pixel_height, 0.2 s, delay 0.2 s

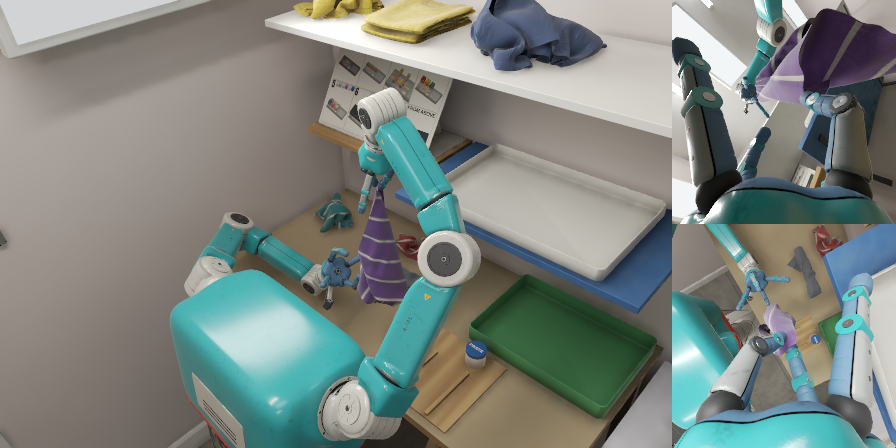R 36 630 996, -5 93 36, 87 22 -44, 0, tips 0 -5 125, 83 0 119, 0 7 128, -76 0 122. L -37 910 1057, 51 -67 -54, 46 74 -49, 51, tips 0 32 123, 93 0 111, 0 -32 123, -96 0 108. Base. Camera 1153, -5 59 80, 100 8 0

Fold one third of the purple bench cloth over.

R377182523t500522485i502500498m500466477r500500500 L353264241499511503491t500496500i503500497m500505500r500500500
